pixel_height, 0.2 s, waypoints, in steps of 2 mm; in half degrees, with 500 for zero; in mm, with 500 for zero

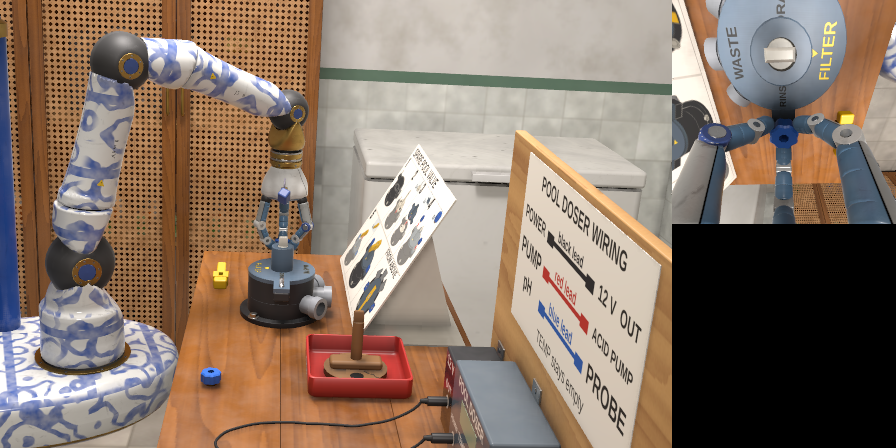R -71 555 1644, 0 100 0, -88 -1 47, 24, tips 0 -20 146, 17 10 146, -18 10 146. Camera 1507, 2 30 95, 100 -6 0

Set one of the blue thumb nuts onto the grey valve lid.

R281241475500500500485t500511495i485492492m515491492
